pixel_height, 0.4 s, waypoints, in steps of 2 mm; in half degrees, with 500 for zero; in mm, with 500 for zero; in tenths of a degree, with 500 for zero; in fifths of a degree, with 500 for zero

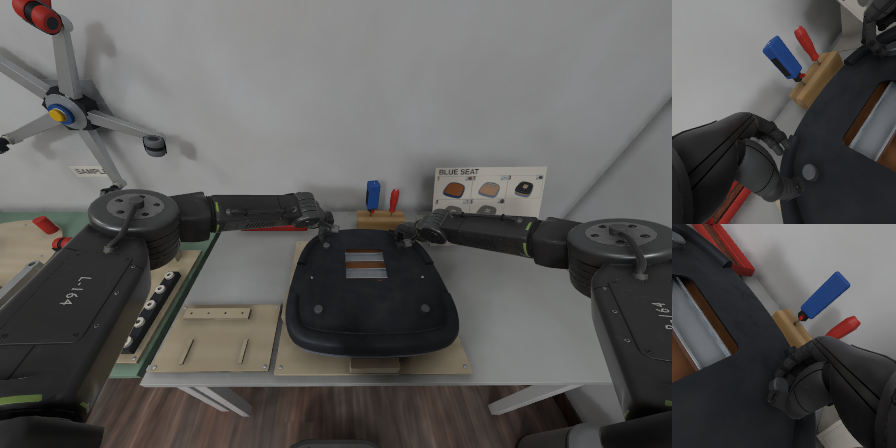R 218 555 512, -1 100 4, -31 -4 95, 13, tips 14 27 103, 19 53 105, 4 53 104, -8 36 47, -18 35 43. L -33 501 508, 1 100 4, -31 4 -95, 37, tips 13 -14 104, 20 -64 105, 5 -64 105, -9 -34 56, -18 -32 50. Base. Head 0 42. Camera 1444, 0 67 74, 100 0 0

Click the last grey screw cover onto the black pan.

R400243447499500500487t502527488i499486495m500488495r500500500l500500500 L325233471500500500500t500500500i500500500m500500500r500500500l500500500 B500500500
